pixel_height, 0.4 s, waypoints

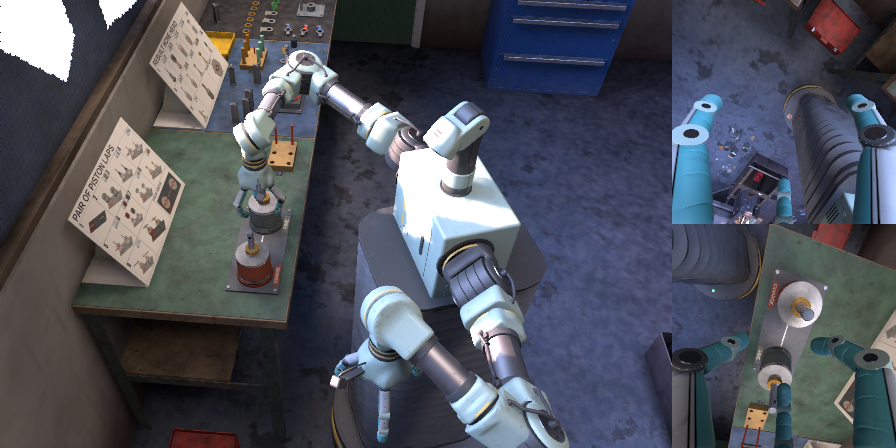R -183 1160 1133, -1 100 -1, -95 0 31, 75, tips 0 -52 146, 36 21 144, -36 21 144. L 98 1006 523, 0 100 0, -87 0 49, 142, tips 0 82 147, 71 -41 147, -71 -41 147. Base. Camera 1390, 1 73 68, 100 -2 0

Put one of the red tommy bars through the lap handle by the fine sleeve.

R281186191501490501468t500517490i487492489m513492489 L379389385501500500500 B500500500
